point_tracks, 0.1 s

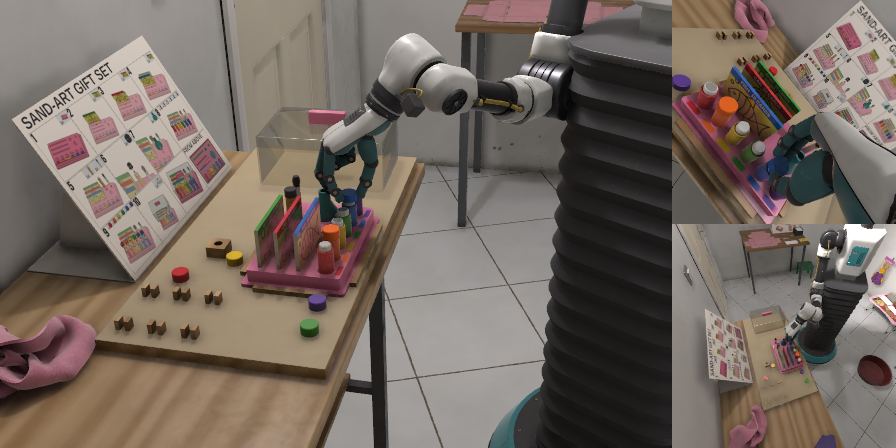R 21 -52 1337, 3 88 48, -100 7 -6, 19, tips 15 30 124, 24 63 126, 6 64 125, -10 42 56, -22 42 51. Base. Camera 1541, -5 -88 -48
0: (346.1, 118.4, 1.279)
1: (360.5, 188.9, 1.338)
2: (336.0, 190.6, 1.336)
3: (0.015, 0.030, 0.124)
4: (0.024, 0.063, 0.126)
5: (0.006, 0.064, 0.125)
6: (-0.010, 0.042, 0.056)
7: (-0.022, 0.042, 0.051)
base: (0.000, 0.000, 0.000)

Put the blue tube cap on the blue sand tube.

0: (346.3, 123.0, 1.283)
1: (355.9, 193.4, 1.341)
2: (340.8, 194.4, 1.340)
3: (0.016, 0.039, 0.121)
4: (0.023, 0.058, 0.124)
5: (0.006, 0.060, 0.123)
6: (-0.011, 0.042, 0.056)
